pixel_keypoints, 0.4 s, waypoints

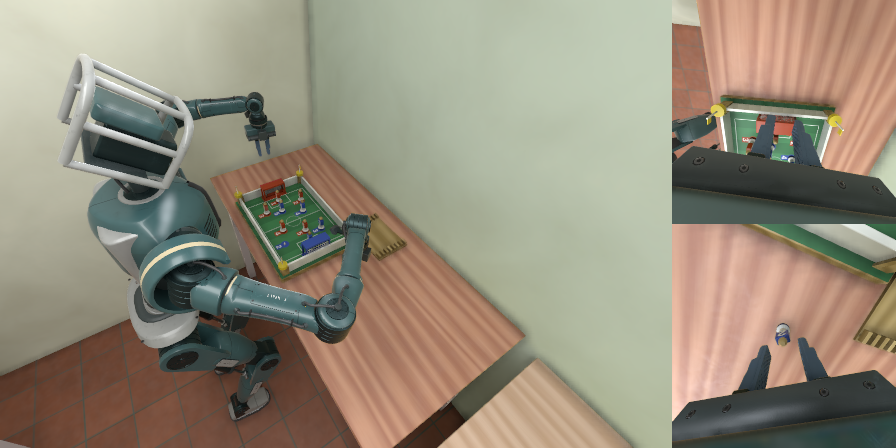R 60 148 1029, -1 70 72, 42 -64 64, 39. L -300 -301 1293, -1 70 71, 91 -29 30, 25. Base. Camera 925, 1 -70 -72

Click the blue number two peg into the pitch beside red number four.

R517545536513588534518568533 L423351500 B500500500
